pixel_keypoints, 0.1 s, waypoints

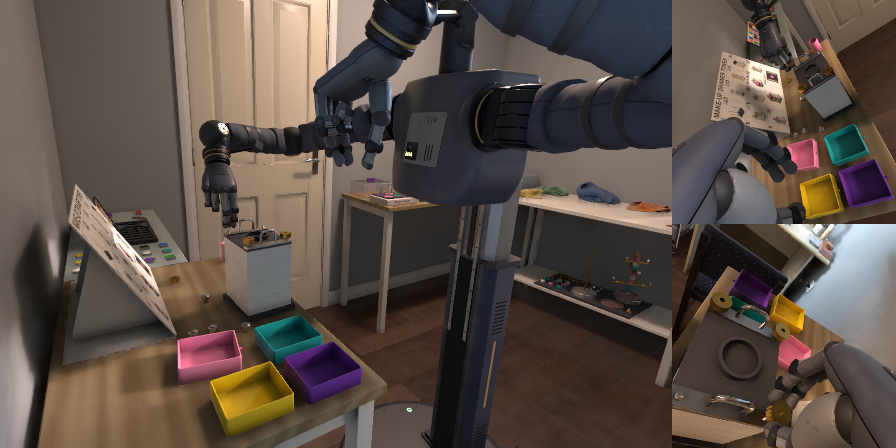R -256 -9 882, -3 97 26, 37 25 -90, 16, tips 15 31 124, 24 61 126, 5 63 126, -10 42 56, -22 41 51. L 25 -88 481, -3 97 26, 71 20 -68, 26, tips 15 -26 124, 24 -67 125, 6 -67 125, -10 -40 66, -21 -39 60. Base. Camera 437, 3 -96 -26

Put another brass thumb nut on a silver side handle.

R391420502393493496393497510t502519494i498490497m501490496r500499501l501499501 L523250500t500500500i500500500m500499500r500500500l500500500 B500500500
